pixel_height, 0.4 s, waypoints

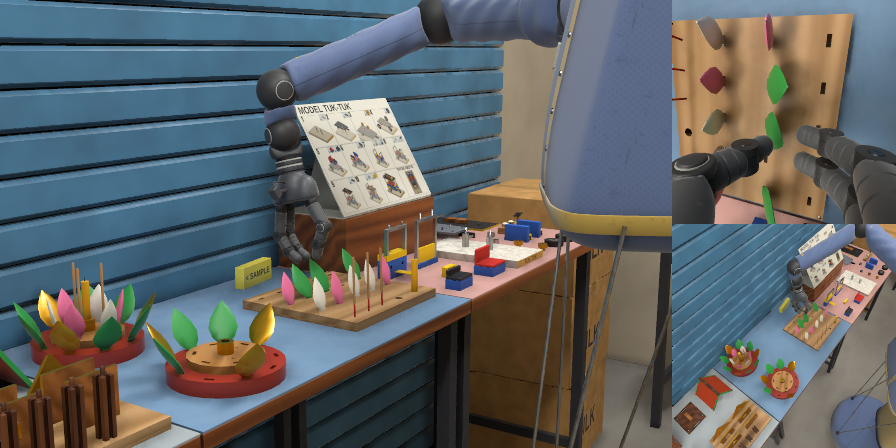R -65 421 1894, 20 97 -14, -80 24 55, 22, tips 0 -23 177, 15 22 178, -15 21 178. Base. Camera 503, 0 19 98, 100 1 0

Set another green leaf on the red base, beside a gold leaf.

R313265052491501489490t500505500i500495500m500496501 B500500500
